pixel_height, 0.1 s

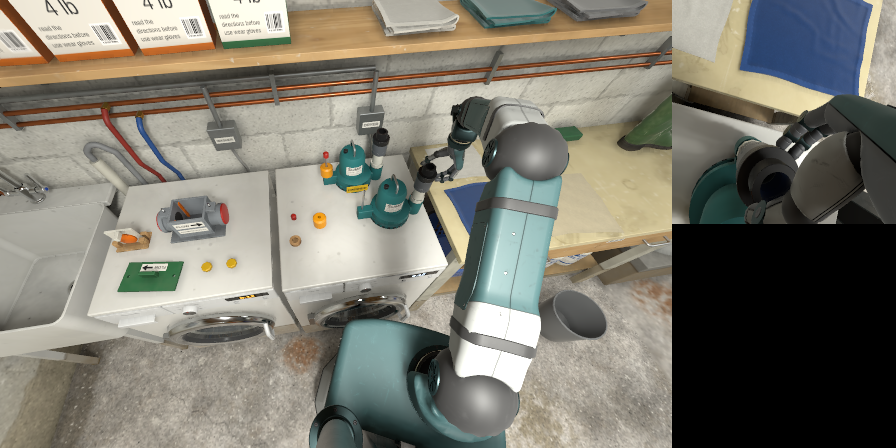R 322 651 620, -58 80 18, 76 60 -23, 60, tips 16 8 124, 22 83 125, 4 83 125. Base. Head 15 58. Camera 879, 0 85 53, 100 0 0

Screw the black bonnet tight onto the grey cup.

R431170227500557500485t499508500i500496500m500497500 B500500500 E499500
